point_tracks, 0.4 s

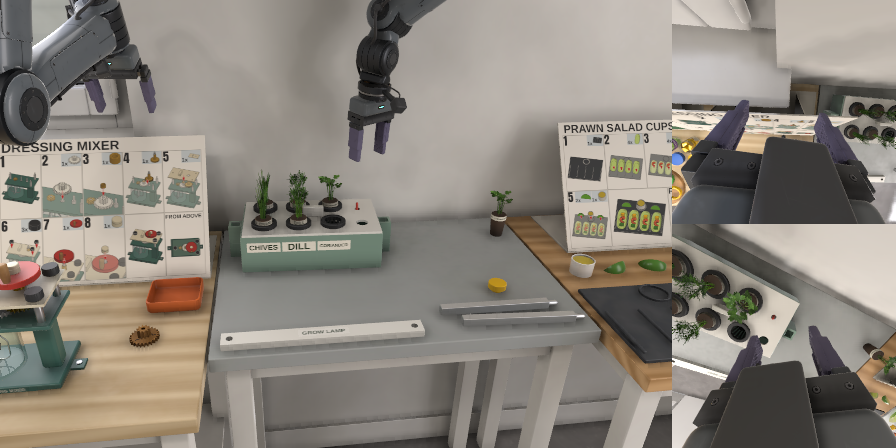R 70 -161 1207, -7 86 50, 74 -29 60, 67. L -431 -246 1121, -1 69 73, 100 1 0, 94. Base. Camera 617, 1 -89 -45
0: (372.2, 97.0, 1.147)
1: (352.3, 154.3, 1.181)
2: (380.2, 146.0, 1.234)
10: (107.9, 49.7, 1.034)
11: (152.9, 103.6, 1.121)
12: (97.3, 103.2, 1.121)
base: (0.000, 0.000, 0.000)

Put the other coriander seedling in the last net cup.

0: (416.0, 103.0, 1.166)
1: (395.4, 159.3, 1.200)
2: (423.2, 151.8, 1.248)
10: (107.9, 49.7, 1.034)
11: (152.8, 103.6, 1.121)
12: (97.2, 103.1, 1.120)
